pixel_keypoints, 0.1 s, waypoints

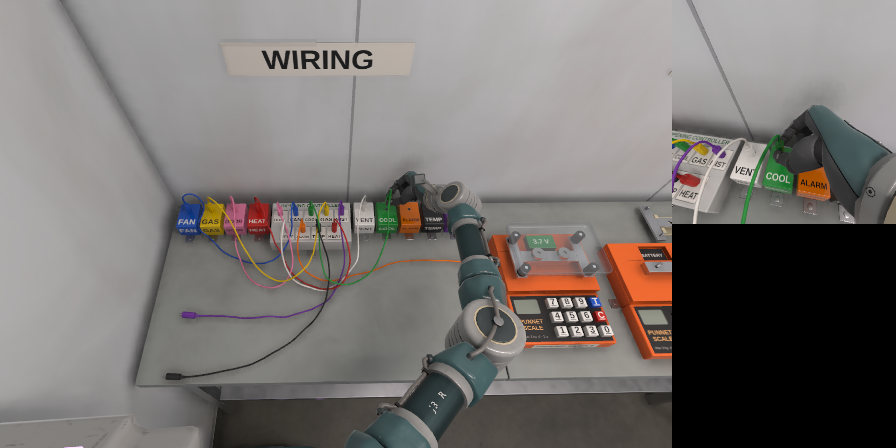R 142 -67 1014, -62 37 69, 11 -83 54, 2, tips 15 35 124, 16 59 126, 6 45 63, -10 43 56, -22 42 51. Base. Camera 910, 1 -54 -84

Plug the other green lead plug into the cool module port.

R588435513553469514553462510t503516494i502483494m500500500r500500500l501499500 B500500500
